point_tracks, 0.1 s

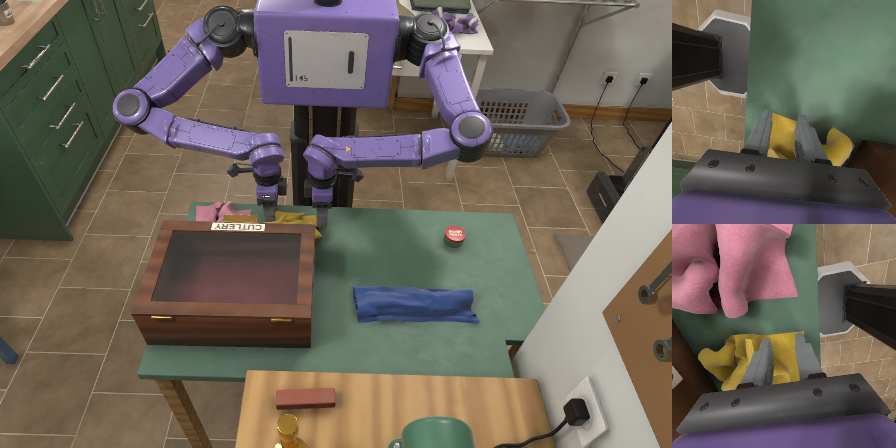R -174 -30 1260, -3 68 73, 0 -74 68, 32. L -37 -23 1260, -3 68 73, 0 73 -68, 33. Base. Camera 931, 4 -68 -73
0: (266.8, 178.2, 1.172)
1: (269.1, 218.8, 1.242)
2: (270.9, 204.8, 1.278)
10: (321.7, 181.0, 1.172)
11: (320.8, 221.7, 1.242)
12: (321.3, 207.3, 1.278)
base: (0.000, 0.000, 0.000)

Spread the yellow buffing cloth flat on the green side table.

0: (266.8, 178.7, 1.173)
1: (269.2, 219.3, 1.244)
2: (271.0, 205.3, 1.279)
10: (321.6, 181.5, 1.174)
11: (320.6, 222.2, 1.244)
12: (321.1, 207.9, 1.280)
